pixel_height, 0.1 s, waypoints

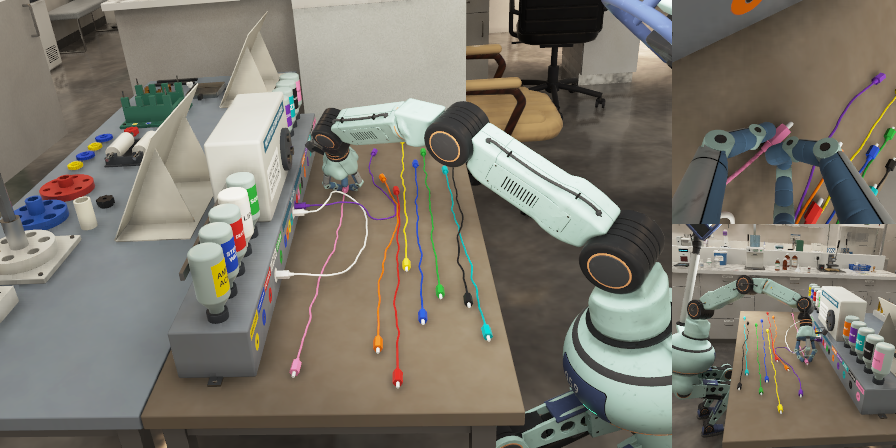R -41 743 1624, 6 82 57, 91 -29 31, 17, tips 0 -19 146, -10 -5 127, -16 9 147. Base. Camera 767, -4 47 88, 100 9 0

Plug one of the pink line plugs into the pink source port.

R344182024500500500492t500509500i500500500m508495500 B500500501
